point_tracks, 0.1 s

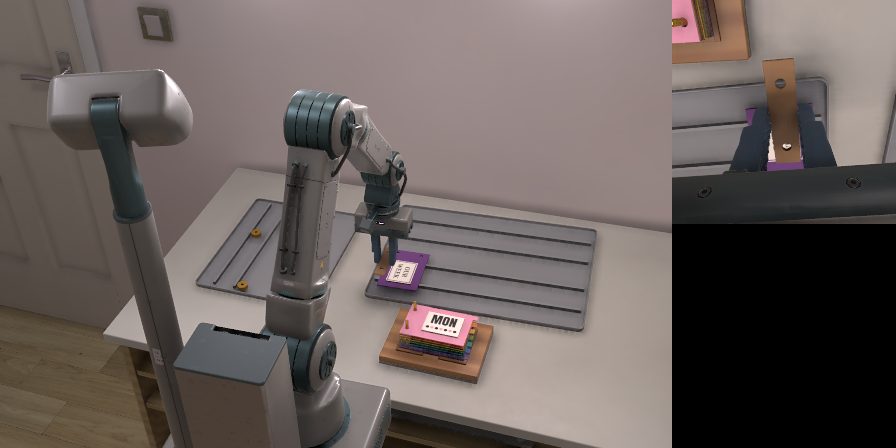R 103 70 1842, 6 80 59, -95 -14 29, 22. Base. Camera 1285, -6 -80 -59
0: (382.3, 209.8, 1.771)
1: (393.8, 258.0, 1.836)
2: (374.6, 255.0, 1.848)
base: (0.000, 0.000, 0.000)

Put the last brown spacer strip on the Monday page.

0: (395.2, 230.4, 1.718)
1: (405.8, 279.4, 1.783)
2: (387.6, 276.1, 1.795)
